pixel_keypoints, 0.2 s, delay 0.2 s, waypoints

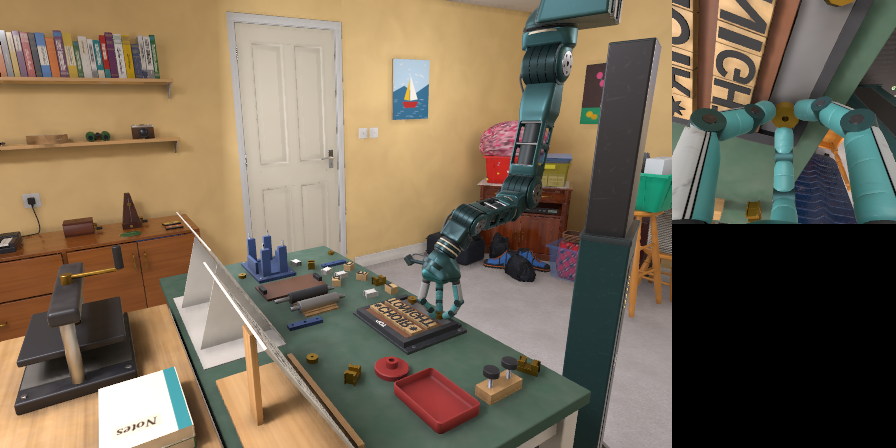R 260 221 1031, 3 97 26, 95 -11 30, 20, tips 0 -18 152, 17 10 152, -14 8 151. Base. Camera 526, -3 -97 -26

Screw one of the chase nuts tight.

R603563501597629511607632489t500510496i486492493m512493494 B500500500
